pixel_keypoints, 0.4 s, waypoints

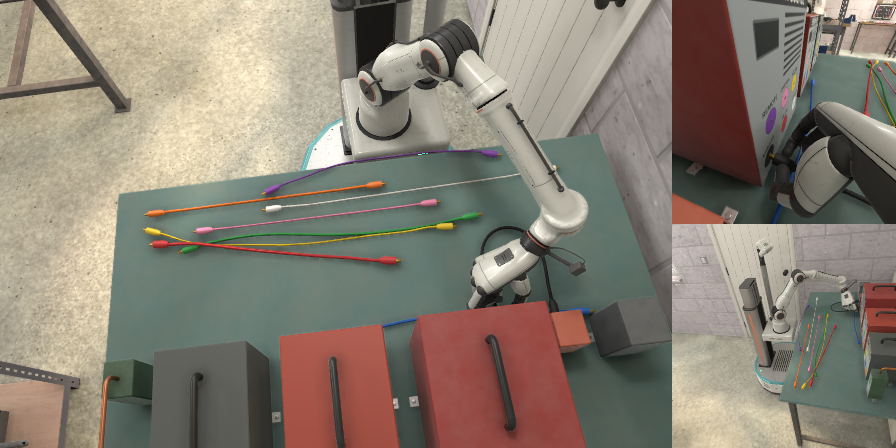R 373 218 1173, 13 81 57, -99 15 2, 4, tips 24 48 154, 26 83 156, 9 64 89, -14 60 80, -31 59 73. Base. Camera 2021, -7 -40 -92

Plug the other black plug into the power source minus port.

R662582494662639494655640494t502510496i502490495m500499500r500500500l501500501 B500500500
